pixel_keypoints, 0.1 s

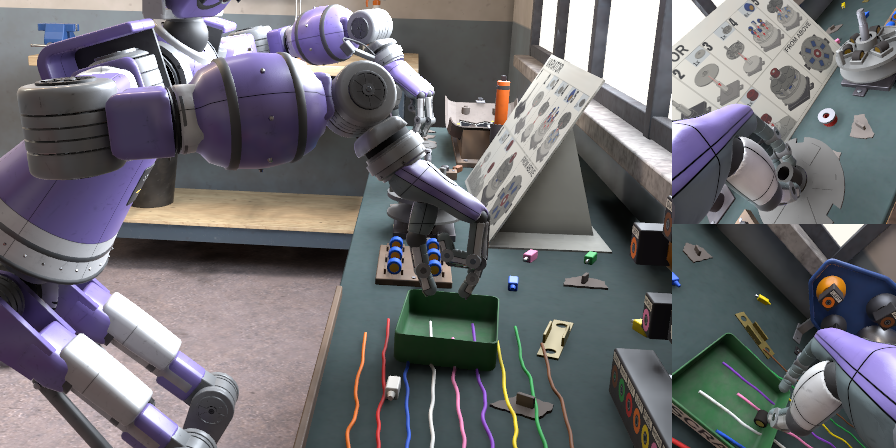R 121 66 905, -3 99 12, 99 5 -10, 12, tips 15 28 124, 15 66 126, 7 44 73, -10 40 66. L 139 -175 1610, -3 96 29, -83 -18 53, 16, tips 15 -30 124, 24 -61 125, 7 -61 125, -10 -43 55. Base. Camera 400, 2 -96 -29

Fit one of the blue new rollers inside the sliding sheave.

R606402545593561540619559551t500500500i500499500m500500500r500500500 L573269500565362497575363502t502481494i498509497m500511495r500500500 B500500500
